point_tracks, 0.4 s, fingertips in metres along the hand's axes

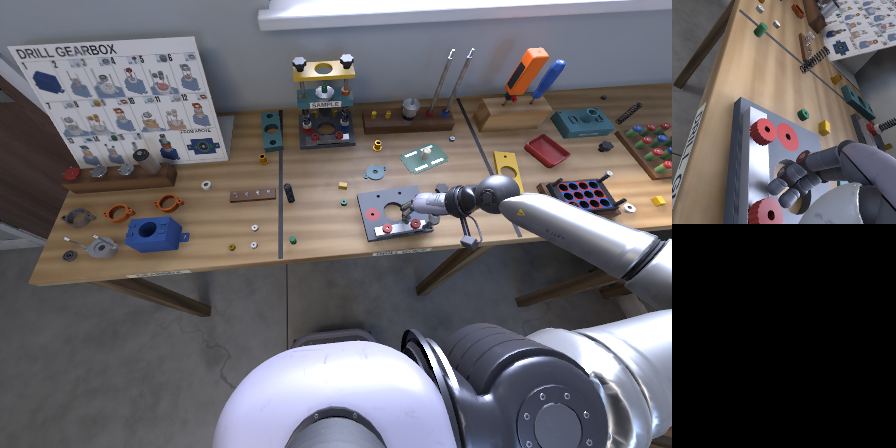R 198 -4 645, 0 45 89, -88 -42 21, 32, tips 12 17 104, 20 61 105, 5 62 105, -9 34 51. Base. Head -6 63. Camera 615, 0 -45 -89
0: (431.4, 194.6, 0.538)
1: (425.7, 225.9, 0.640)
2: (405.5, 217.1, 0.651)
3 thumb: (0.012, 0.017, 0.104)
4 index: (0.020, 0.061, 0.105)
5 middle: (0.005, 0.062, 0.105)
6 ring: (-0.009, 0.034, 0.051)
base: (0.000, 0.000, 0.000)
head: (-0.100, 1.098)

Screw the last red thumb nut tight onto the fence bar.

0: (431.4, 194.7, 0.539)
1: (426.4, 224.4, 0.642)
2: (404.6, 218.6, 0.649)
3 thumb: (0.013, 0.016, 0.104)
4 index: (0.020, 0.063, 0.105)
6 ring: (-0.009, 0.034, 0.055)
head: (-0.099, 1.096)
